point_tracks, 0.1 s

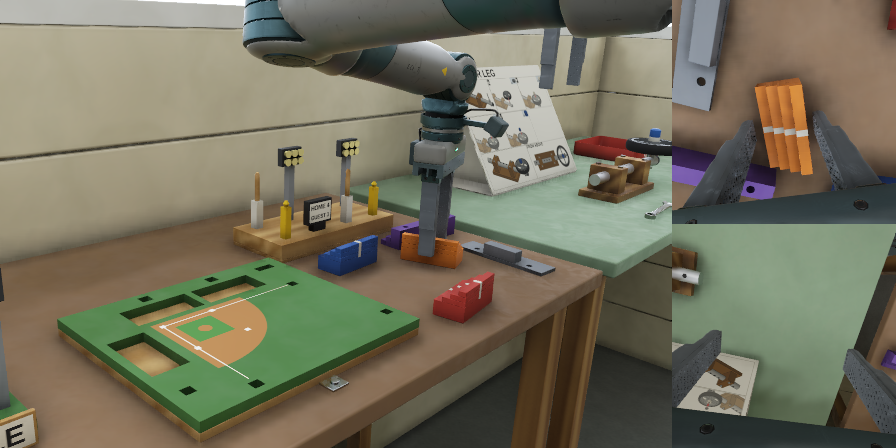R 434 -277 1298, -4 96 29, -63 20 -75, 128. L 154 28 1069, -4 95 30, -41 25 -88, 60. Base. Camera 367, 4 -95 -29
0: (568.3, 14.9, 1.263)
1: (573.4, 78.2, 1.353)
2: (544.5, 81.6, 1.242)
10: (438.3, 167.0, 1.034)
11: (424.5, 248.0, 1.034)
12: (438.6, 234.0, 1.104)
base: (0.000, 0.000, 0.000)

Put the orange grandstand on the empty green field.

0: (568.4, 14.8, 1.262)
1: (573.4, 78.1, 1.353)
2: (544.5, 81.6, 1.242)
10: (438.0, 169.8, 1.035)
11: (424.2, 250.6, 1.035)
12: (438.3, 236.5, 1.106)
